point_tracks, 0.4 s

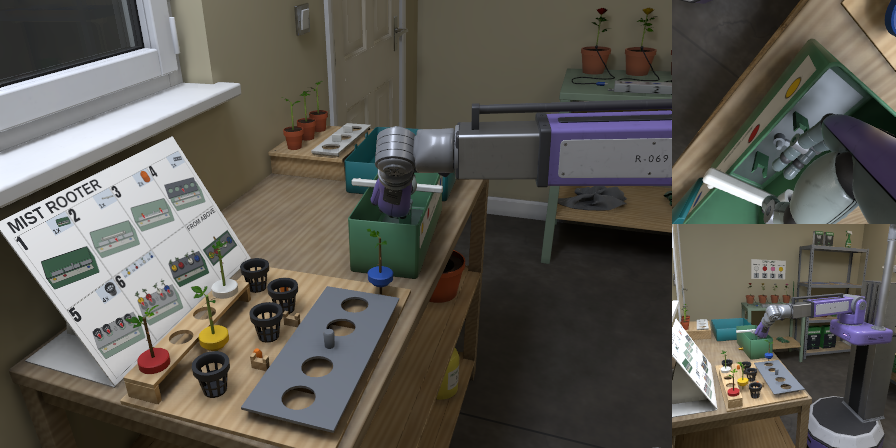R 148 -65 1209, 29 -25 93, -22 92 32, 26, tips 15 27 122, 23 68 123, 7 68 122, -9 31 78, -18 32 70. Camera 616, -5 -90 -44
0: (395.7, 204.1, 1.098)
1: (409.8, 180.8, 1.202)
2: (403.9, 201.8, 1.217)
3: (0.015, 0.027, 0.122)
4: (0.023, 0.068, 0.123)
5: (0.007, 0.068, 0.122)
6: (-0.009, 0.031, 0.078)
7: (-0.018, 0.032, 0.070)

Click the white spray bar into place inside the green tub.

0: (392.8, 188.9, 1.092)
1: (414.8, 177.5, 1.197)
2: (403.3, 196.6, 1.209)
3: (0.015, 0.028, 0.121)
4: (0.023, 0.067, 0.123)
6: (-0.009, 0.031, 0.077)
7: (-0.018, 0.032, 0.071)
